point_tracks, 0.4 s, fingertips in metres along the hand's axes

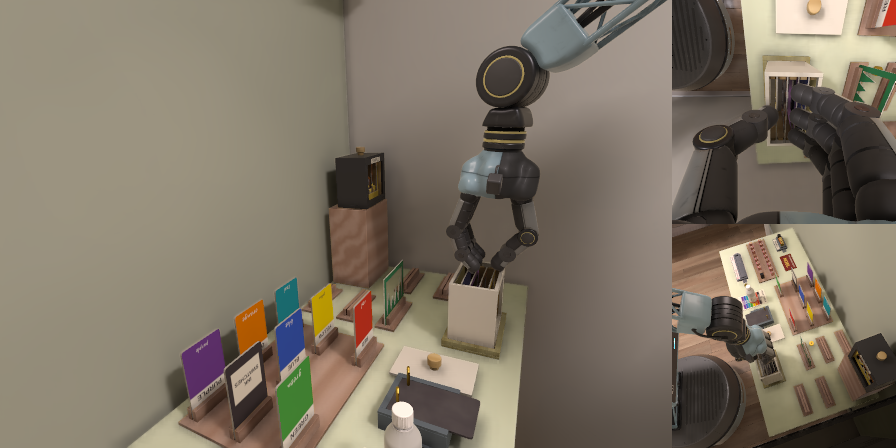R 255 53 610, -1 96 29, -87 -16 48, 12, tips 0 -19 176, 30 16 178, 0 17 178, -30 17 178. Base. Camera 386, -6 -96 -27
0: (496.5, 184.2, 0.575)
1: (496.8, 256.4, 0.603)
2: (476.4, 252.6, 0.618)
3 thumb: (0.000, -0.019, 0.176)
4 index: (0.030, 0.016, 0.178)
5 middle: (0.000, 0.017, 0.178)
6 ring: (-0.030, 0.017, 0.178)
base: (0.000, 0.000, 0.000)

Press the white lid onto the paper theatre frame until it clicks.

0: (464.7, 194.5, 0.523)
1: (476.3, 274.2, 0.545)
2: (439.1, 267.3, 0.571)
3 thumb: (0.000, -0.030, 0.176)
4 index: (0.030, 0.028, 0.178)
5 middle: (0.000, 0.028, 0.178)
6 ring: (-0.030, 0.028, 0.178)
